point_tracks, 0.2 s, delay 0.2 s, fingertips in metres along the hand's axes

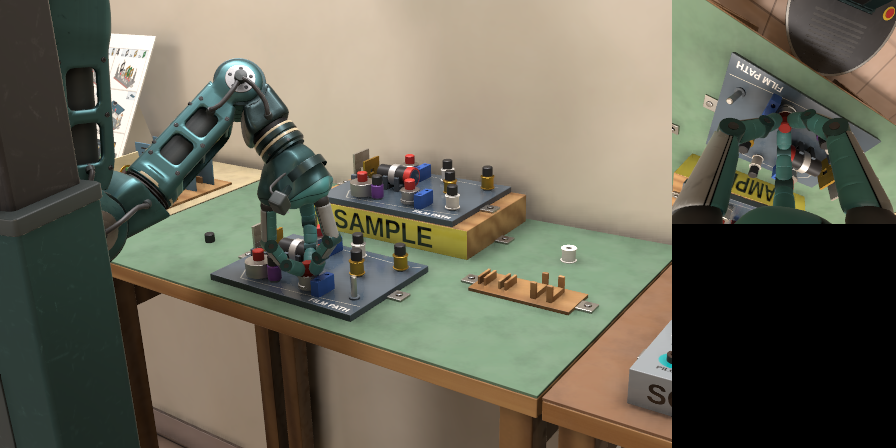R -36 52 1118, 14 92 36, -78 -12 62, 9, tips 0 -11 151, 12 7 150, -11 7 151. Base. Camera 480, -6 -94 -35
0: (292.9, 176.5, 1.075)
1: (315.7, 263.9, 1.109)
2: (299.1, 260.7, 1.127)
3 thumb: (0.000, -0.011, 0.151)
4 index: (0.012, 0.007, 0.150)
5 middle: (-0.011, 0.007, 0.151)
base: (0.000, 0.000, 0.000)

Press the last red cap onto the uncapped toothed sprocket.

0: (293.9, 178.5, 1.076)
1: (318.3, 266.6, 1.107)
2: (296.5, 262.2, 1.130)
3 thumb: (0.000, 0.011, 0.137)
4 index: (-0.017, -0.011, 0.128)
5 middle: (0.018, -0.011, 0.127)
